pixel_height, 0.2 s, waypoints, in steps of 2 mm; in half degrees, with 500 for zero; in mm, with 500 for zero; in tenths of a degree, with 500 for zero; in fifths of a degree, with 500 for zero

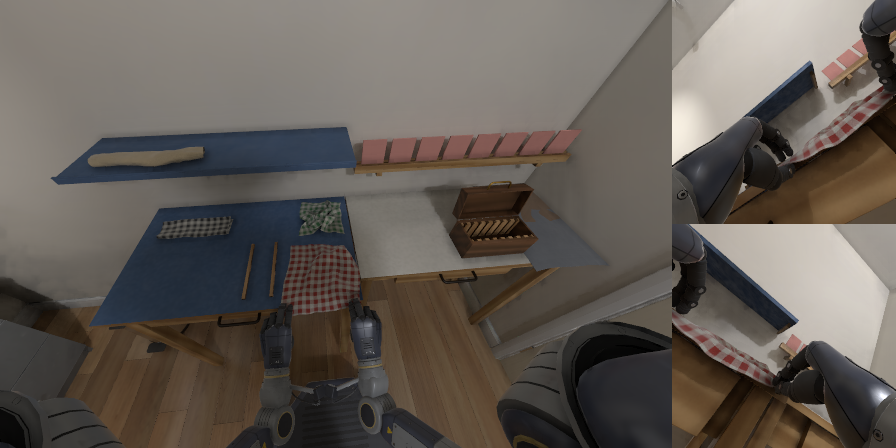R 52 639 249, -9 40 91, -8 -91 40, 0, tips 14 43 125, 23 49 125, 8 53 127, -10 41 57, -21 41 52. L -137 642 232, -8 41 91, 1 91 -41, 9, tips 15 -35 124, 23 -59 125, 6 -59 126, -10 -40 66, -22 -40 59. Base. Head -6 49. Camera 1443, 0 75 66, 100 0 0

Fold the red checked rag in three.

R353305401499500500501t501502498i501504500m498500497r500499504l500499502 L287310401500500500499t500500500i500500500m500501500r500500500l500500500 B500500500 E500500
